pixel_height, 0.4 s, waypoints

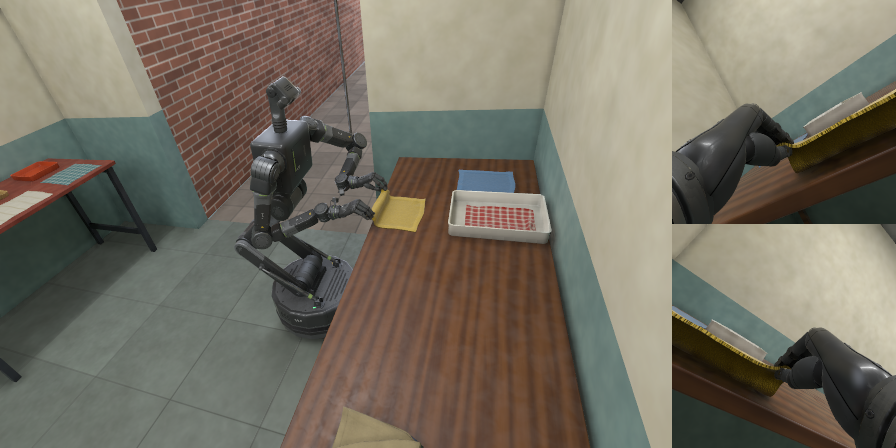R 32 926 1339, 83 51 -22, 48 -86 -16, 0, tips 15 41 125, 22 51 126, 3 49 125, -12 47 122, -28 49 109. L 111 925 1543, 80 51 -31, -49 86 15, 0, tips 12 -40 125, 21 -51 126, 3 -51 126, -12 -47 122, -27 -49 109. Base. Camera 986, -8 58 81, 99 13 0

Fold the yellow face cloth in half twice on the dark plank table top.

R374210080506500516500t505538480i497477489m502491495r500501500l500500500 L388185081505500515500t507462480i498522490m502512494r500499500l500499500 B501500500
